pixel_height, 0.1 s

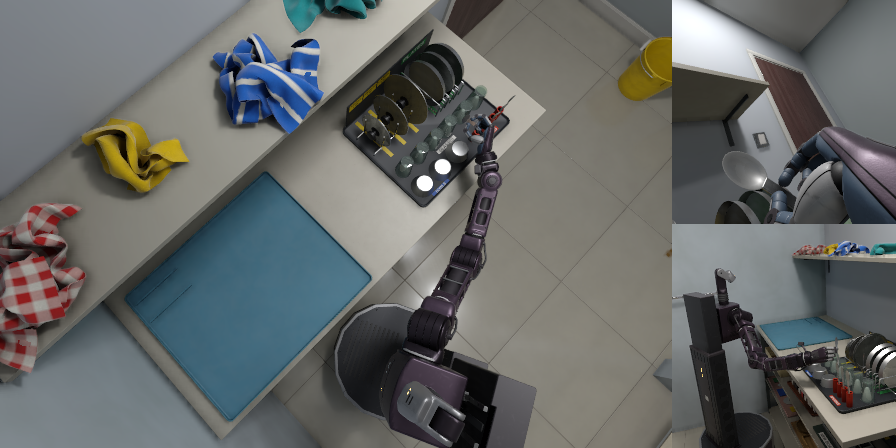R 416 1117 574, -68 6 73, 59 -53 60, 1, tips 15 27 90, 16 47 92, 6 36 55, -8 33 50, -17 32 45. Base. Camera 1290, 0 98 21, 100 0 0

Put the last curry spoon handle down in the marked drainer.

R471117168499505505499t501504498i501496498m500500500r500500500l501500500 B500500500
